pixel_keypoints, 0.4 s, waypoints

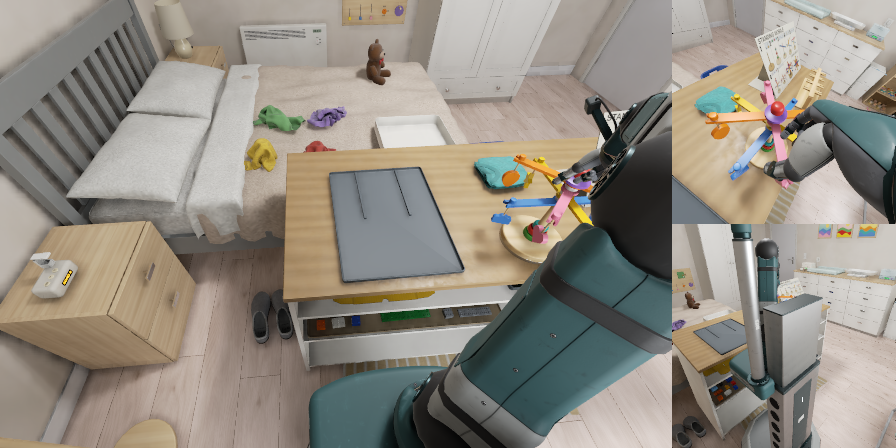R 509 -97 653, -26 32 91, 96 -5 29, 28, tips 15 17 125, 15 77 126, 6 43 75. Base. Head -5 50. Camera 1525, 0 -64 -77

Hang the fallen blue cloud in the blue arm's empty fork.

R870359350783418364797424365t500500500i500500500m500500500 B500500500 E500500
